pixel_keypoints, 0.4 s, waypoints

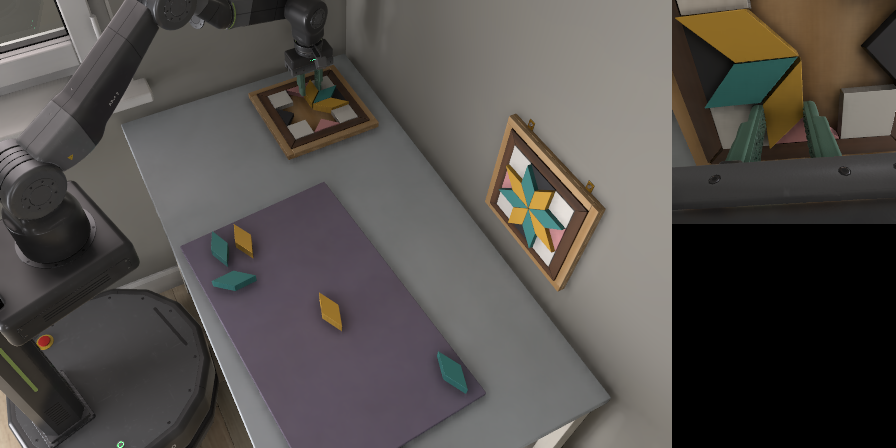R -66 -347 1679, 0 60 80, -89 36 -27, 34. Base. Camera 1169, 0 -60 -80

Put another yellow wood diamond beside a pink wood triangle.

R472239500486290501462303499 B500500500
